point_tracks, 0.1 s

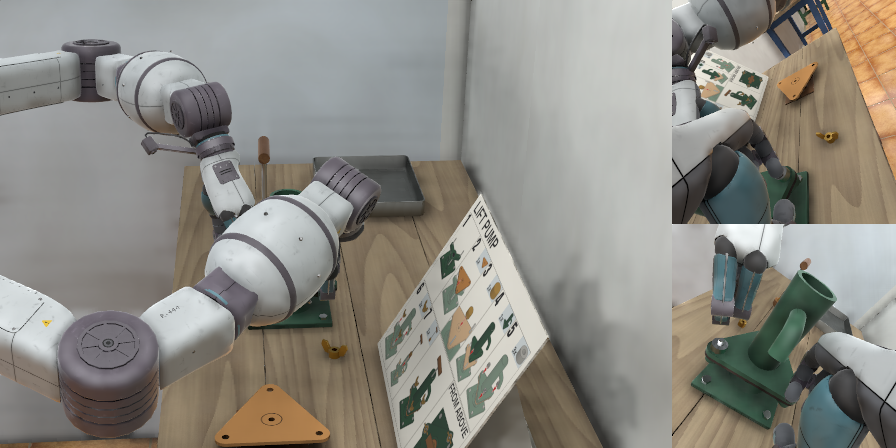R -18 101 1791, 0 89 46, -7 -46 88, 15, tips 24 34 133, 26 83 136, 9 54 92. L -168 54 1857, 9 90 43, -48 -34 81, 15, tips 24 -33 133, 26 -83 135, 9 -54 92. Base. Camera 944, 1 -90 -43
0: (323.3, 219.6, 1.736)
1: (324.5, 291.8, 1.776)
2: (323.3, 280.6, 1.807)
3: (0.024, 0.034, 0.133)
4: (0.026, 0.083, 0.136)
5: (0.009, 0.054, 0.092)
10: (223.7, 189.4, 1.806)
11: (229.2, 251.5, 1.872)
12: (237.8, 259.2, 1.843)
13: (0.024, -0.033, 0.133)
14: (0.026, -0.083, 0.135)
15: (0.009, -0.054, 0.092)
base: (0.000, 0.000, 0.000)

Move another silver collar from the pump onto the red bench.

0: (327.5, 207.3, 1.772)
1: (328.3, 278.4, 1.812)
2: (327.2, 267.7, 1.843)
4: (0.026, 0.084, 0.136)
10: (237.2, 199.9, 1.784)
11: (244.0, 262.1, 1.850)
12: (250.3, 270.6, 1.820)
14: (0.026, -0.084, 0.135)
